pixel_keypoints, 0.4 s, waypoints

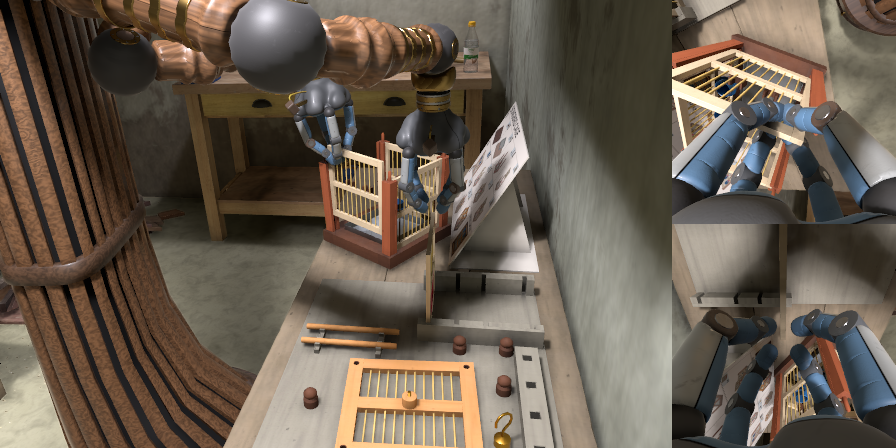R 184 -45 1107, 7 89 44, -56 -33 76, 30, tips 0 -25 179, 25 0 178, 0 24 178, -24 0 179. L 0 -153 1321, 25 91 33, -94 31 -14, 0, tips 0 7 178, 8 1 177, 3 -8 177, -6 -8 173. Camera 673, -7 -90 -44

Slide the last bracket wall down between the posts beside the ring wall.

R595400513605494511585481514t500500500i500500500m500500500r500500500 L486321500495400499503396499t499469476i460499465m500534473r530508473
